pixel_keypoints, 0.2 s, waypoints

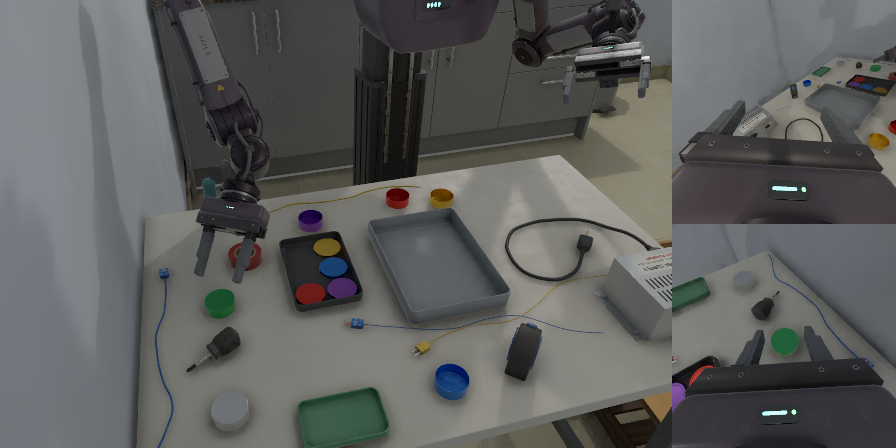R -194 80 896, -20 94 -27, -97 -15 20, 57. L 480 -236 966, -39 73 -56, -85 -4 53, 110. Base. Camera 686, -1 -78 -62

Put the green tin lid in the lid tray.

R401471500405577500362565500 L771248500 B500500500
